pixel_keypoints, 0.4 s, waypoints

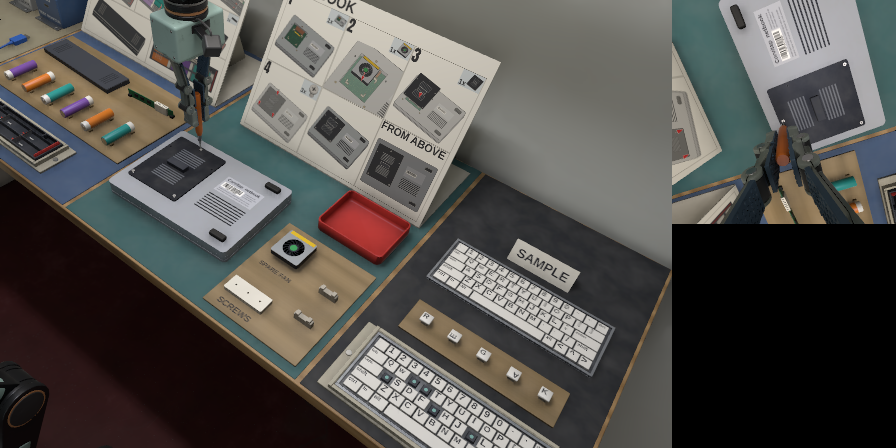R -239 -193 1007, -9 69 72, -64 51 -57, 11. Base. Camera 739, 9 -68 -73

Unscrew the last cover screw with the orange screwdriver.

R357236501369332492354329509 B500500500
